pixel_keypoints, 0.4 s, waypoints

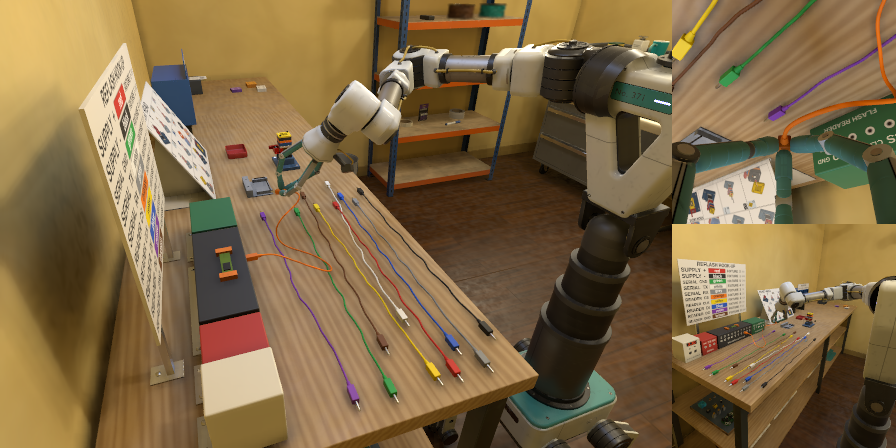R -131 -90 1014, -59 54 60, -68 7 -73, 5, tips 0 -11 199, 10 6 199, -3 2 197. Base. Camera 567, 0 -85 -53

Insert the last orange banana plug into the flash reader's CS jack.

R473413491443463466439464468t500508498i492489496m504499499
